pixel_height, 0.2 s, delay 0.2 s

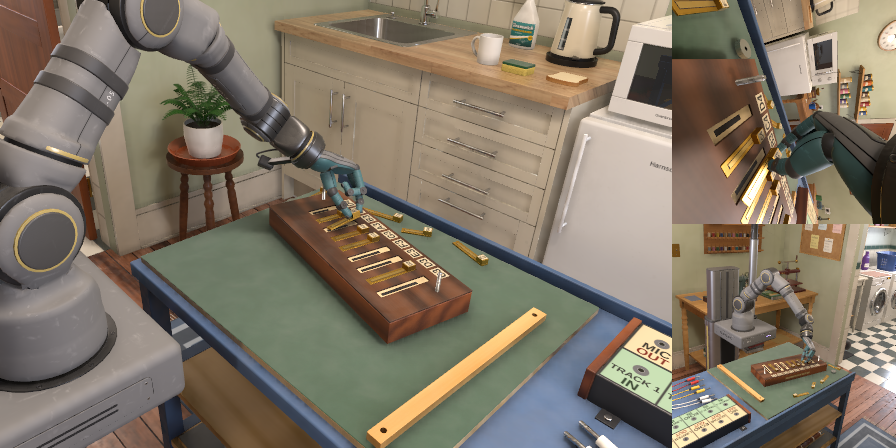R 50 459 865, 37 85 -39, 80 -8 59, 5, tips 12 27 105, 13 51 105, 6 37 57. Base. Camera 540, 2 49 87, 100 -5 0

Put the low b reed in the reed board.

R351211074500503500495t500506499i501494498m500500500 B500500500
